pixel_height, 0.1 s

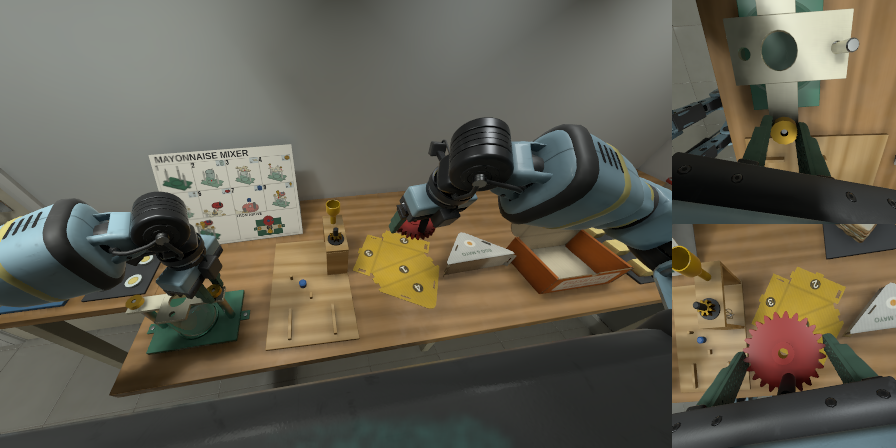R 170 333 348, -8 93 36, 97 -1 25, 89. L -268 443 250, -1 100 1, 14 -1 99, 29. Base. Head -8 44. Camera 582, 0 70 72, 100 0 0

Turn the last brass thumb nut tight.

R414222249500500500489 L211292139498545500496 B500500500 E500500
